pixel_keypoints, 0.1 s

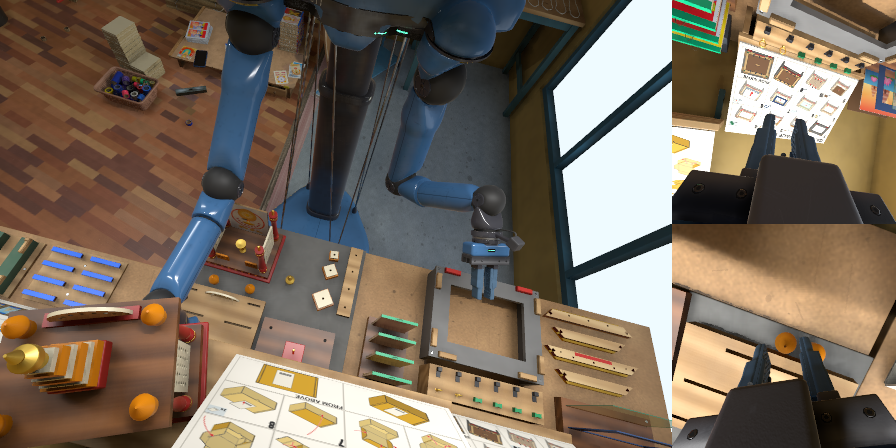R -375 329 871, -3 69 72, -95 21 -24, 35. L 354 167 815, -3 100 6, 99 3 13, 21. Base. Camera 1822, 13 -45 -89

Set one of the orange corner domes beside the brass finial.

R340657504366685503344694503 L648528500652602499638602501 B500500500
